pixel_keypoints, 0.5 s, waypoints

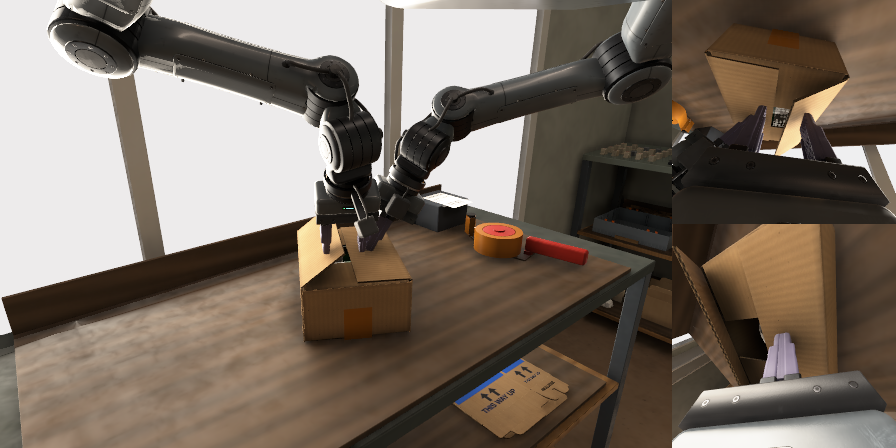R 65 35 862, -45 83 34, 89 39 23, 0. L 13 31 754, -3 68 74, -99 5 -9, 49. Base. Camera 1325, -3 -94 -35

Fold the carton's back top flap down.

R564449501530525501539531501 L520490515496560519534556518 B500500500
